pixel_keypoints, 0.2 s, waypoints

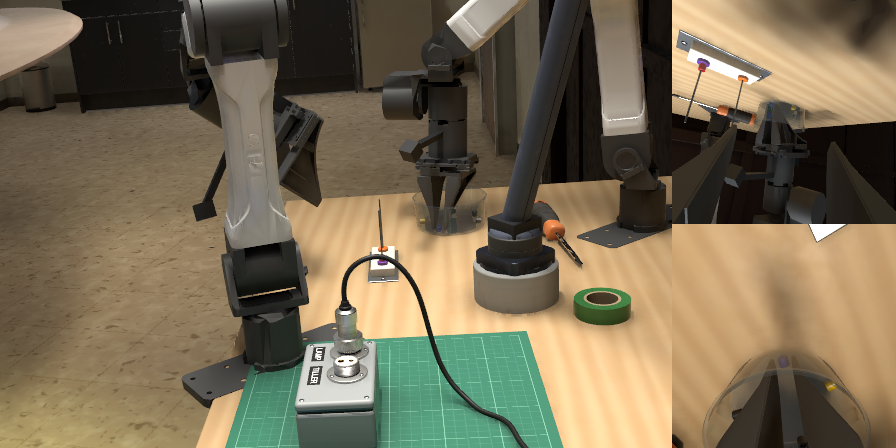R 152 -4 1335, 2 98 21, -93 -6 36, 14. L -46 -43 1239, 75 45 49, -42 -26 87, 75. Camera 1301, -9 -94 -32

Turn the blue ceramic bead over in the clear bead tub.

R602373500611495501592493499 L395387500452440500479464500
